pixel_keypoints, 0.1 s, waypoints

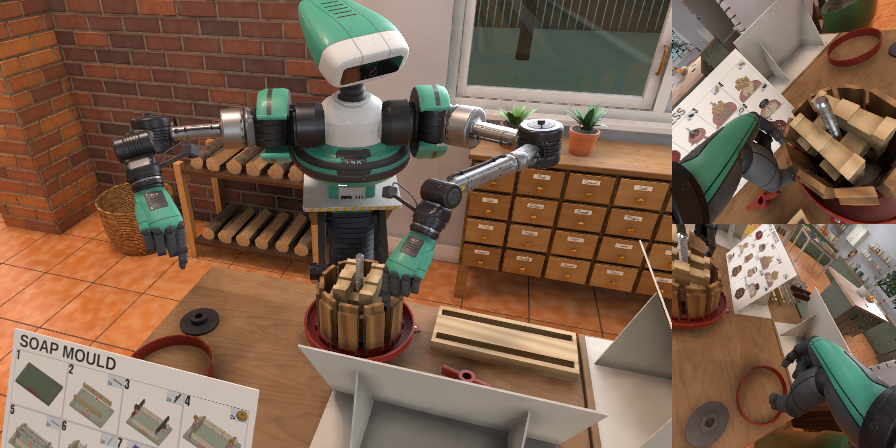R -310 61 974, 2 86 50, 53 42 -74, 28, tips 15 17 124, 15 77 125, 6 43 74, -10 40 66, -21 39 60. L 118 142 999, -5 84 54, 59 -41 70, 21, tips 15 -22 124, 16 -71 125, 7 -45 63, -10 -43 56, -22 -41 51. Base. Camera 1598, -2 -86 -51

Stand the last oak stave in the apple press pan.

R330464500338536503346555498t500500500i500500500m500500500r500500500l501500500 L564532502561600497553610507t501484496i502516496m500500500r500501500l500500500 B500500500
